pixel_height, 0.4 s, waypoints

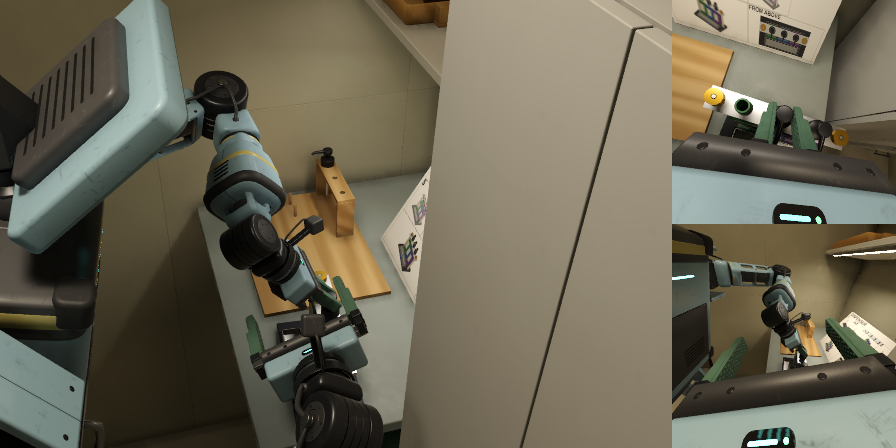R -36 671 708, -25 7 96, 90 -34 26, 110. L 9 901 974, 62 76 21, 32 0 -95, 21. Base. Camera 1081, 1 60 80, 100 -2 0

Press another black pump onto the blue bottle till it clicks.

L330302170500500500479 B500500500
